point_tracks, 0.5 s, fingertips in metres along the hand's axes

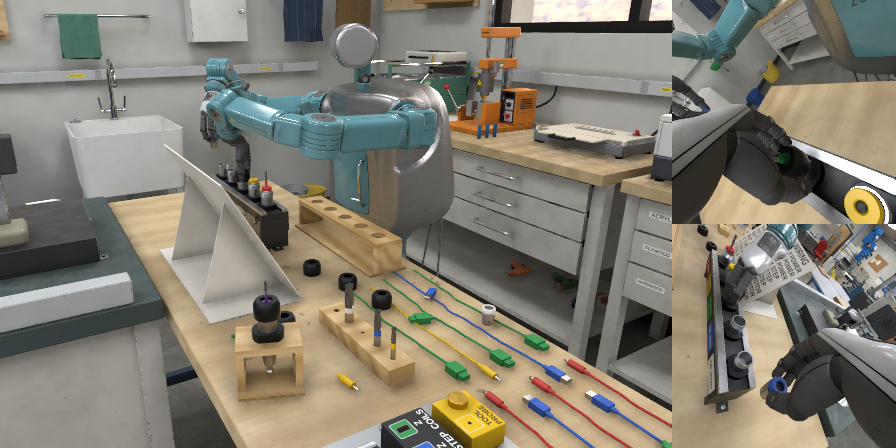R -378 -270 1677, 0 94 34, -26 33 -91, 17, tips 15 32 124, 24 63 125, 6 63 125. L -260 -139 1502, 0 95 33, -1 33 -95, 47, tips 19 -16 124, 23 -78 125, 6 -78 125. Base. Camera 521, 0 -94 -34
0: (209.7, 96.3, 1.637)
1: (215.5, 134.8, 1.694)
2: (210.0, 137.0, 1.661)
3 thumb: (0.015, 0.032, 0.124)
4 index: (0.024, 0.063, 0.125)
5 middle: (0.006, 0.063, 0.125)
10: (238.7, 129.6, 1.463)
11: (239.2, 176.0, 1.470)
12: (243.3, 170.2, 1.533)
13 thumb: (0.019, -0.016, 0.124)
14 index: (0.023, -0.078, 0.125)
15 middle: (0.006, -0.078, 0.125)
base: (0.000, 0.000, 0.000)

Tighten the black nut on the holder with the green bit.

0: (209.9, 96.3, 1.637)
1: (214.5, 135.2, 1.687)
2: (211.3, 136.4, 1.667)
3 thumb: (0.018, 0.053, 0.116)
4 index: (0.021, 0.050, 0.120)
5 middle: (0.006, 0.054, 0.121)
10: (238.8, 129.5, 1.462)
11: (241.3, 174.6, 1.483)
12: (241.5, 171.0, 1.521)
13 thumb: (0.016, -0.028, 0.123)
14 index: (0.023, -0.068, 0.125)
15 middle: (0.007, -0.070, 0.125)
